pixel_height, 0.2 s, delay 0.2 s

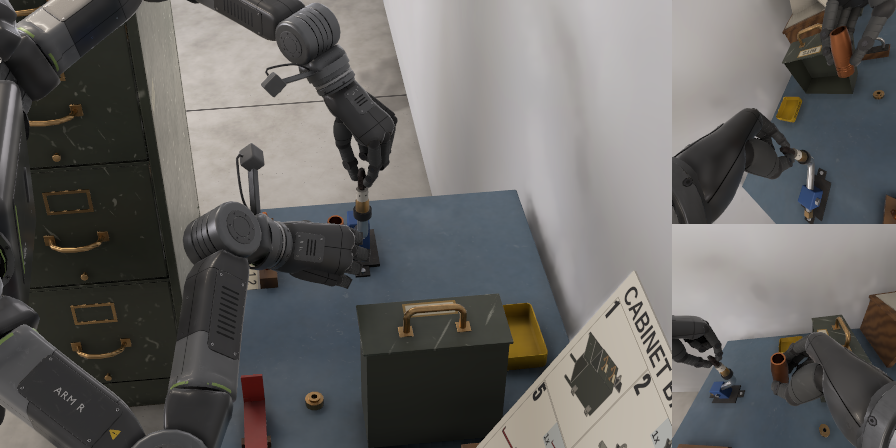R -31 955 1127, 12 70 71, 98 0 -17, 20, tips 16 29 125, 21 65 126, 4 64 125, -12 59 122, -28 61 110. L 9 973 1302, -1 100 0, -79 0 61, 0, tips 15 -35 124, 16 -58 125, 7 -44 68, -10 -40 60, -21 -39 54. Base. Camera 1185, -2 63 77, 100 3 0

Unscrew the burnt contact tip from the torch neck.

R333243230500500500485t502516496i499490497m501495498r500500500 L361174213501420500499t502489496i502512496m500500496r499499497l500499498 B500500500
